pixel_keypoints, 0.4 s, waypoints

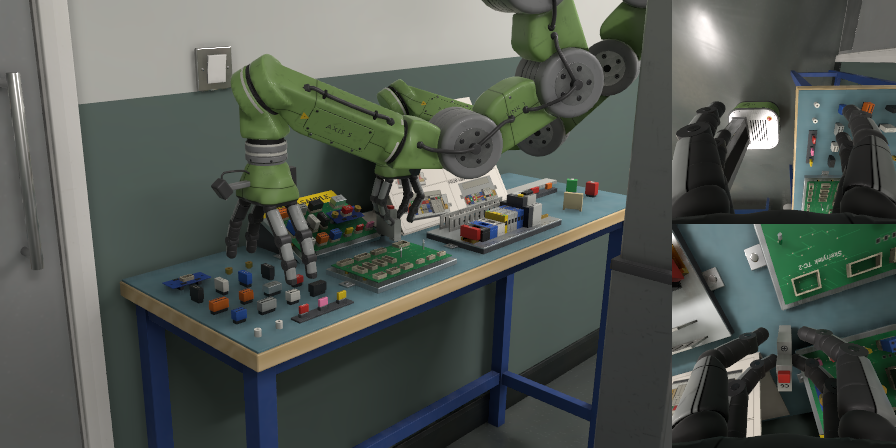R 133 -18 1699, 1 96 29, -89 14 -43, 32, tips 18 -24 147, 18 24 147, -18 15 147, -18 -14 148. L -98 53 1138, 1 96 29, -66 -22 72, 126, tips 18 74 147, 18 -74 147, -18 -74 147, -18 74 147. Base. Camera 545, -1 -96 -29

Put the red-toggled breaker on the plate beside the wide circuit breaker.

R579396487587473491568480483t500500500i500500500m500486495r500513495 L431433500407534500464570500 B500500500
